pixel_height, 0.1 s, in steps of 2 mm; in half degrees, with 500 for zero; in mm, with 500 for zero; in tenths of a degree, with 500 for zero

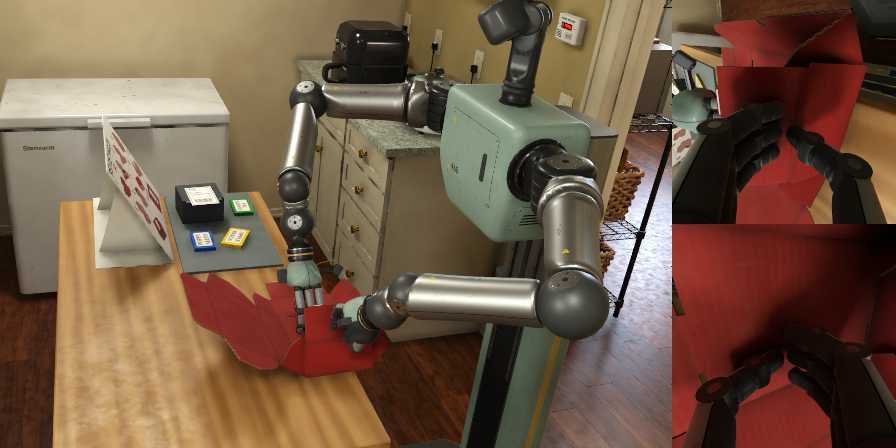R 15 939 1352, 17 88 -45, 31 -48 -82, 2, tips 0 -9 143, 23 10 147, 0 10 147, -23 10 146. L 96 862 1235, -24 69 68, 23 72 -65, 3, tips 0 11 145, 23 -9 146, 0 -9 146, -23 -10 146. Base. Camera 1821, 4 45 89, 100 -9 0

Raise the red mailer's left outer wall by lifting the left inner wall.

R306326436501500499524t500476507i500500500m500500500r500500500 L345328479500500500502t500500500i500498501m500498500r500500501 B500500500
